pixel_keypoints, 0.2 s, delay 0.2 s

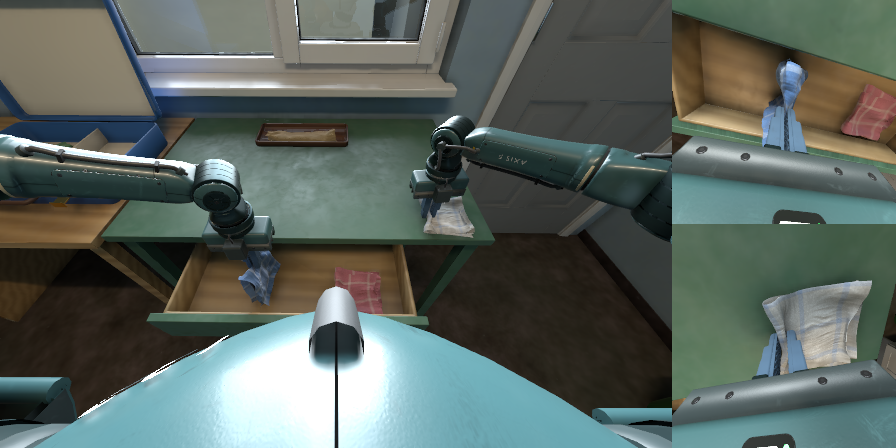R 236 -30 609, 8 64 76, 100 -7 -5, 11. L -174 81 509, 0 65 76, 100 -1 2, 3. Base. Head 0 50. Camera 1210, 0 -65 -76

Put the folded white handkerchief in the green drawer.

R603427502587483501596481502 L391522569417569558404569559 B500500500
